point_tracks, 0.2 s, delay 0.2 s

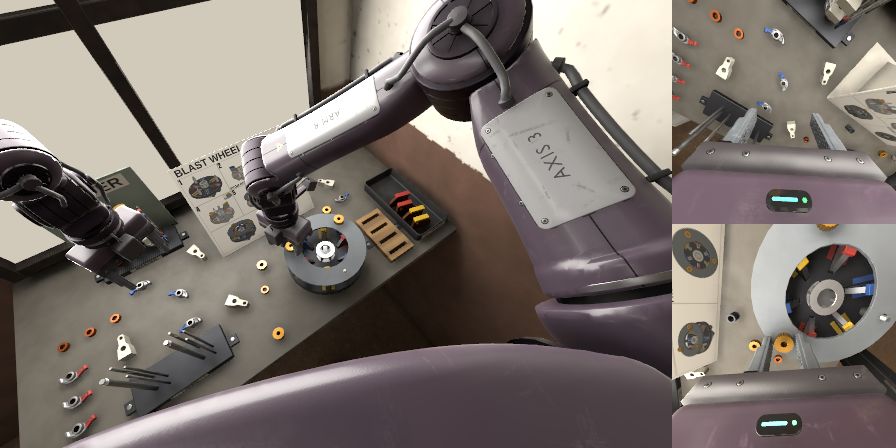R -109 53 654, 0 56 83, 85 44 -30, 33. L -378 82 541, 0 56 83, 41 -76 51, 78. Base. Camera 1478, 0 -56 -83
0: (281.7, 215.9, 0.554)
1: (281.1, 239.8, 0.662)
2: (298.8, 250.2, 0.646)
10: (102.7, 231.7, 0.441)
11: (163.1, 244.4, 0.566)
12: (125.4, 285.4, 0.516)
base: (0.000, 0.000, 0.000)

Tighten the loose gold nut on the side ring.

0: (281.7, 215.9, 0.554)
1: (286.8, 242.7, 0.657)
2: (292.7, 247.3, 0.650)
10: (102.5, 231.7, 0.441)
11: (163.1, 244.4, 0.566)
12: (125.3, 285.4, 0.516)
